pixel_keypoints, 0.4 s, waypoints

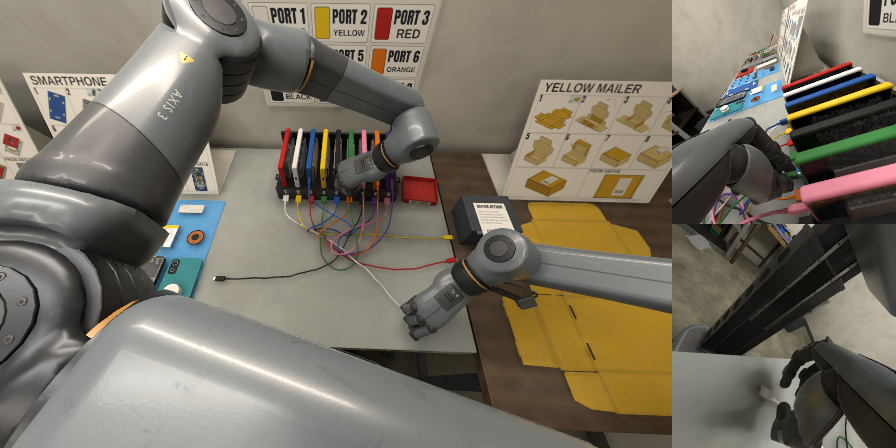R 173 192 533, -19 39 90, -74 54 -39, 8, tips 17 30 107, 25 64 110, 6 44 75, -13 40 66. L 36 -101 642, -4 30 95, 98 -17 9, 0, tips 13 -39 123, 24 -53 126, 6 -51 124, -14 -43 56. Base. Head 18 58. Camera 577, 0 -54 -84

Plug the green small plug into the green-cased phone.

R613625503584624504574640500t500500500i500500500m500500500r500500499 L518396513517433511509435511t507467484i498520491m500513493r500500500 B500500500 E500500
